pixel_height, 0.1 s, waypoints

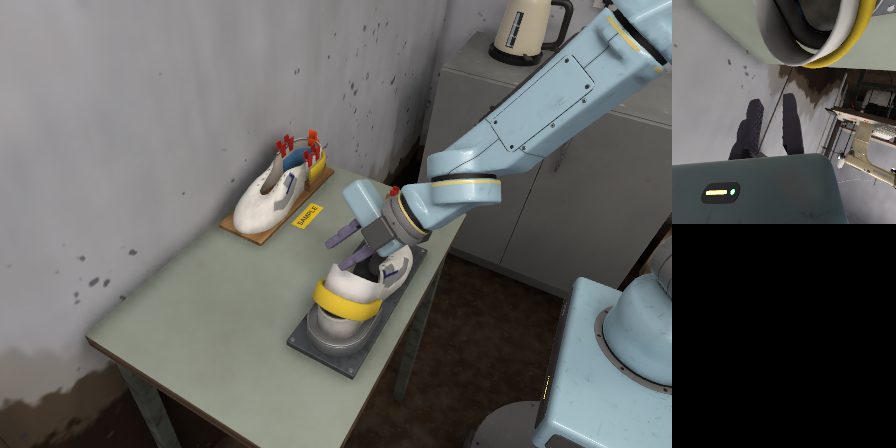R 37 466 444, -70 71 -4, 54 48 -69, 24. Camera 638, 3 67 74, 100 -5 0

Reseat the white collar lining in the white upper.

R346257171513488505499
